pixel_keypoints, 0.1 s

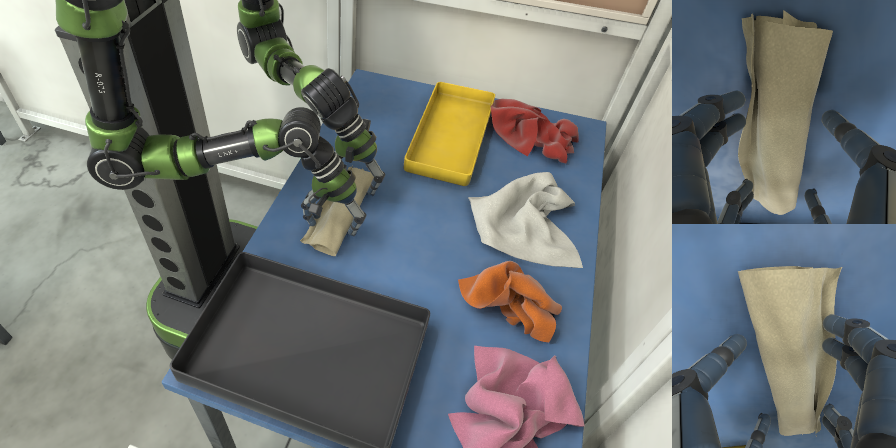R -6 -2 1141, -2 65 76, -92 -32 24, 70, tips 0 -44 145, 12 43 147, -12 43 146. L 39 -91 1217, -2 65 76, 92 32 -24, 70, tips 0 44 145, 12 -43 147, -12 -43 147. Base. Camera 892, 0 -66 -75

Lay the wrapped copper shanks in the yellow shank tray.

R497434496517505495475483497t500500500i500500500m500500500 L519375495536445495497426496t500500500i500500500m500500500 B500500500
